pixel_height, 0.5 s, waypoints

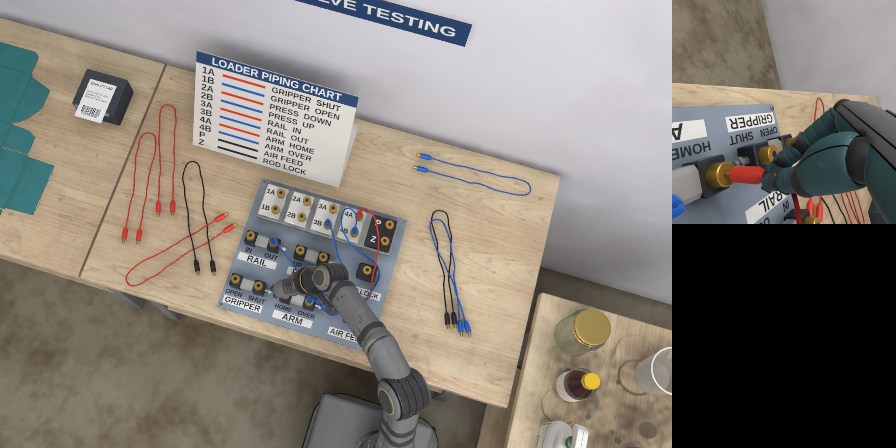R -97 1855 395, -6 96 27, -97 0 -23, 0, tips 11 35 105, 15 43 106, 5 37 55. Base. Camera 1957, 2 96 29, 100 -2 0

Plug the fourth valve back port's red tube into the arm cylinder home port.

R284287097478500495500t502511497i500492497m500500499 B500500500
